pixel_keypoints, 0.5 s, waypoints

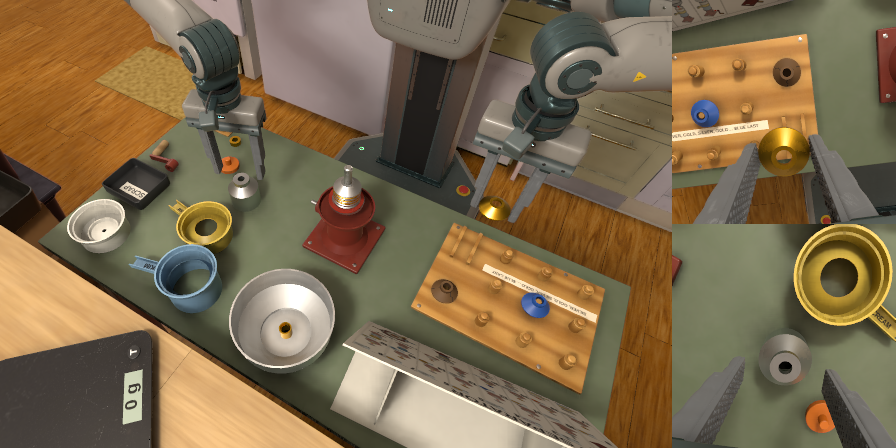R -193 -110 840, -1 58 81, -99 -14 8, 76. L 253 -30 667, 0 58 81, -87 -40 28, 50. Base. Camera 716, 2 -58 -82

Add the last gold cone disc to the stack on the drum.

R392347501426421500380412500 L542314504517395502553417506 B500500500
